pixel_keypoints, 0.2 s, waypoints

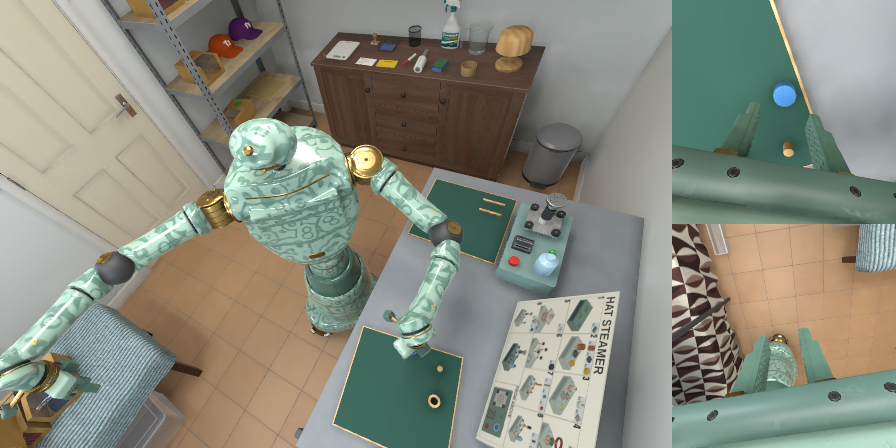R -664 432 844, 19 55 81, -90 -23 37, 32. L 231 363 926, 20 54 82, 81 -56 18, 49. Base. Camera 1072, -19 -55 -81

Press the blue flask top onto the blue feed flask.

R213728500 L576670517584674515567695515 B500500500
